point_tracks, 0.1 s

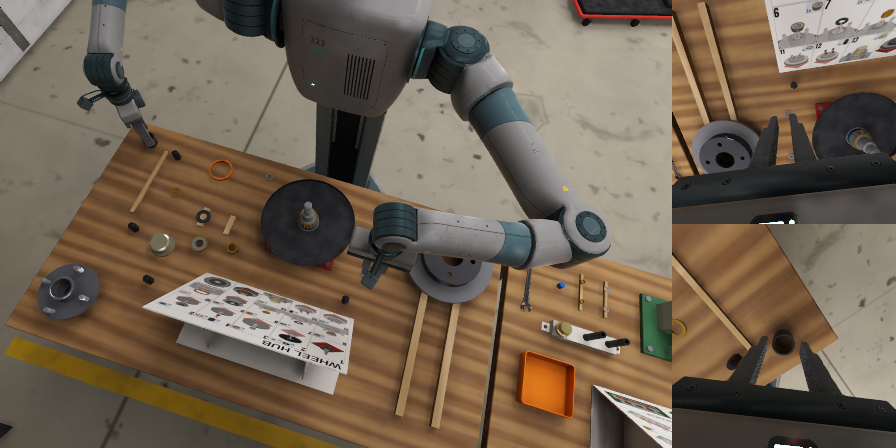R -579 -273 1168, -6 39 92, -48 -82 32, 55. L 82 106 878, -6 39 92, -96 -29 6, 20. Base. Camera 1044, 6 -39 -92
0: (127.9, 107.3, 1.057)
1: (149.0, 142.8, 1.156)
2: (141.2, 124.5, 1.180)
10: (379.6, 252.3, 0.767)
11: (362.6, 266.7, 0.879)
12: (379.3, 271.7, 0.876)
base: (0.000, 0.000, 0.000)

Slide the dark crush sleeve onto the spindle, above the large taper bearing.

0: (131.3, 112.5, 1.077)
1: (151.8, 146.9, 1.175)
2: (144.1, 128.9, 1.199)
10: (379.7, 252.2, 0.767)
11: (362.6, 266.5, 0.879)
12: (379.3, 271.6, 0.876)
base: (0.000, 0.000, -0.001)
